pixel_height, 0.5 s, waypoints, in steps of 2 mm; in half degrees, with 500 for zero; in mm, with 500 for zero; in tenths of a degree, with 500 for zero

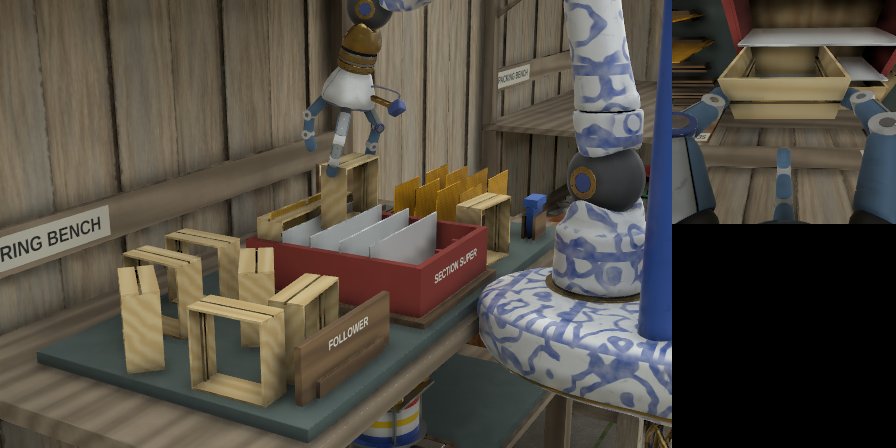R -6 298 1493, -23 96 17, -87 -12 -48, 105, tips 0 -68 146, 59 35 146, -39 22 147. Base. Camera 1373, 0 27 96, 100 1 0

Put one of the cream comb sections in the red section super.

R335173519499500498485t499511501i490486501m500500500 B500500500
